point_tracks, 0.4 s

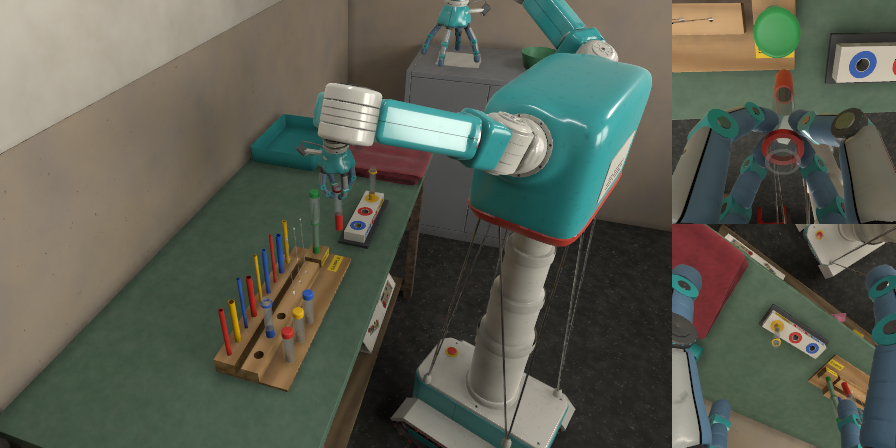R 305 -455 1342, 1 80 59, -47 53 -71, 126, tips 0 -73 123, 72 0 123, 0 72 123, -72 0 123. L 5 -78 1236, 4 78 63, -44 -55 71, 14, tips 0 14 122, 14 0 122, 0 -14 122, -13 0 122. Base. Camera 903, -1 -81 -59
0: (454.8, 5.5, 1.271)
1: (457.0, 45.6, 1.394)
2: (440.0, 61.3, 1.290)
3: (0.000, -0.073, 0.123)
4: (0.072, 0.000, 0.123)
5: (0.000, 0.072, 0.123)
6: (-0.072, 0.000, 0.123)
10: (335.3, 149.1, 1.161)
11: (334.0, 187.9, 1.248)
12: (340.1, 194.9, 1.224)
13: (0.000, 0.014, 0.122)
14: (0.014, 0.000, 0.122)
15: (0.000, -0.014, 0.122)
16: (-0.013, 0.000, 0.122)
base: (0.000, 0.000, 0.000)

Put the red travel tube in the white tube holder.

0: (454.8, 5.5, 1.271)
1: (457.0, 45.6, 1.394)
2: (440.1, 61.3, 1.290)
10: (348.1, 134.6, 1.233)
11: (347.7, 172.6, 1.318)
12: (351.3, 176.5, 1.304)
13: (0.000, 0.003, 0.116)
14: (-0.002, 0.000, 0.114)
15: (0.000, 0.003, 0.113)
16: (0.002, 0.000, 0.114)
